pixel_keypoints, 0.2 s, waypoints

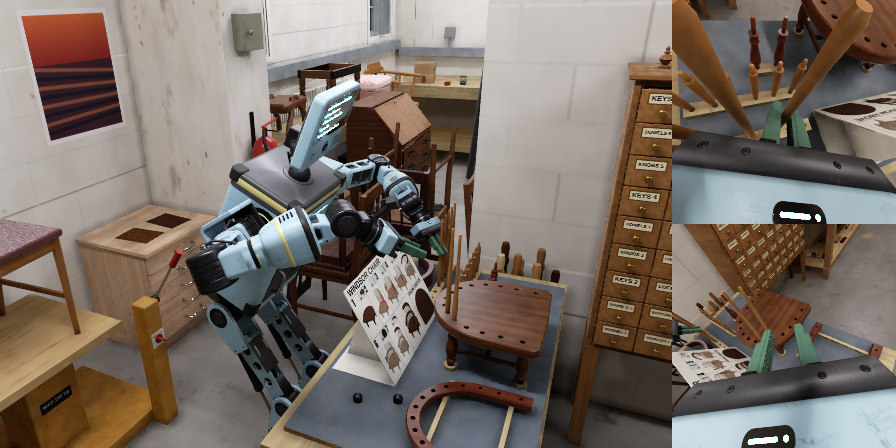R 192 63 1251, 85 36 39, 25 38 -89, 30. L 370 95 1853, 49 82 -30, -77 25 -58, 9. Base. Camera 1755, -2 -92 -39

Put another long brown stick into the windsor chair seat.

R538512500 L586490496603533498606531494 B500500500
